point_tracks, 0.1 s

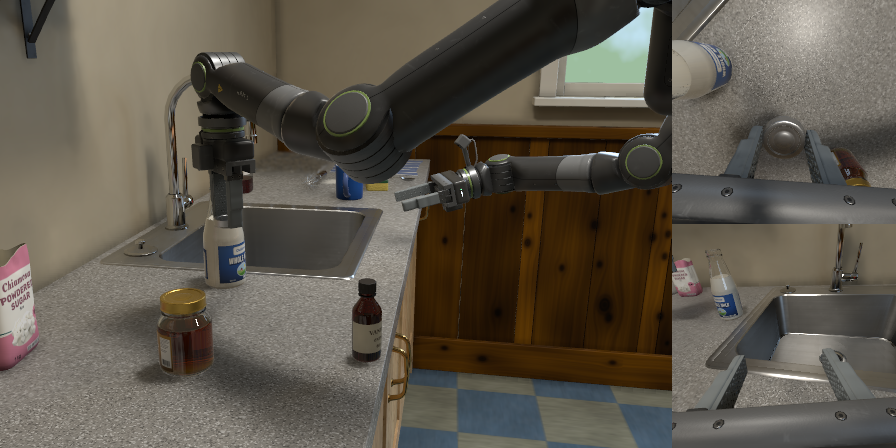R 141 -49 1292, -97 26 -1, -8 -26 96, 76. L -166 -12 960, 1 96 27, 56 22 -80, 42. Camera 401, 0 -96 -26
0: (459.6, 184.2, 1.294)
1: (407.9, 204.8, 1.246)
2: (399.2, 194.3, 1.339)
10: (222.2, 136.5, 0.928)
11: (235.4, 219.5, 0.935)
12: (217.9, 211.0, 0.985)

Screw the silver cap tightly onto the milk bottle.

0: (459.7, 184.3, 1.294)
1: (408.0, 204.9, 1.246)
2: (399.3, 194.3, 1.339)
10: (216.1, 112.7, 0.942)
11: (232.8, 193.0, 0.961)
12: (207.0, 189.0, 0.987)
